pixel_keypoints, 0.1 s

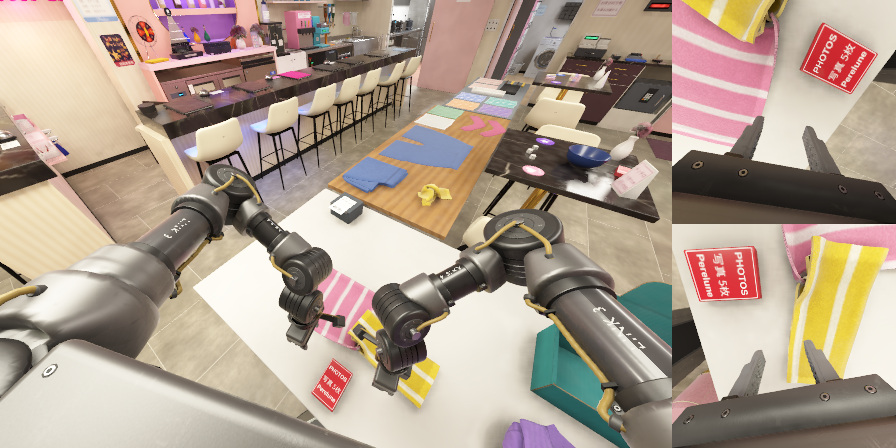R 122 376 570, 0 71 70, 42 -64 64, 55. L -75 311 630, 0 71 71, -41 64 -65, 54. Base. Head 15 45. Camera 754, 0 -71 -71

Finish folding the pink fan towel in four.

R552666565541709563549671549 L474609565471652563482623550
